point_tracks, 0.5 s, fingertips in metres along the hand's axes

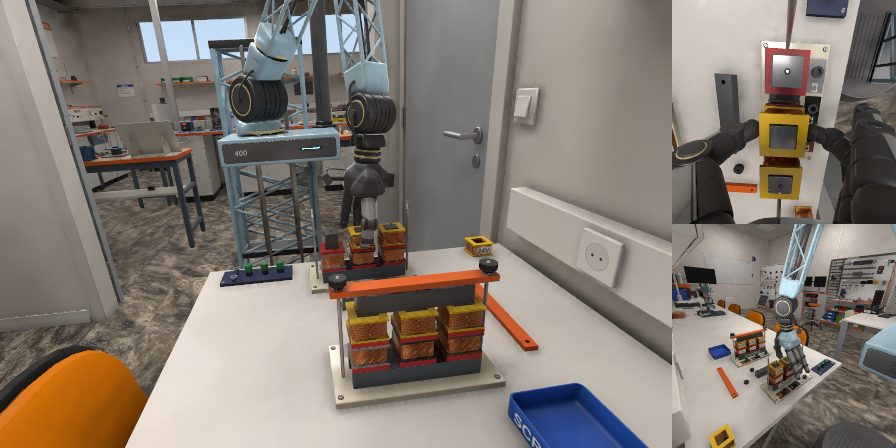R 61 28 842, -5 95 32, -12 -32 94, 55, tips 0 -42 168, 30 100 175, 0 37 168, -30 95 176. Camera 430, -6 -94 -34
0: (364.2, 185.3, 0.803)
1: (363.4, 240.5, 0.806)
2: (357.7, 229.3, 0.877)
3 thumb: (0.000, -0.042, 0.168)
4 index: (0.030, 0.100, 0.175)
5 middle: (0.000, 0.037, 0.168)
6 ring: (-0.030, 0.095, 0.176)

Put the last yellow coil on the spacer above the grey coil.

0: (366.8, 169.4, 0.800)
1: (364.8, 225.5, 0.800)
2: (360.9, 214.2, 0.879)
3 thumb: (0.000, -0.045, 0.171)
4 index: (0.030, 0.118, 0.162)
5 middle: (0.000, 0.042, 0.174)
6 ring: (-0.030, 0.115, 0.164)
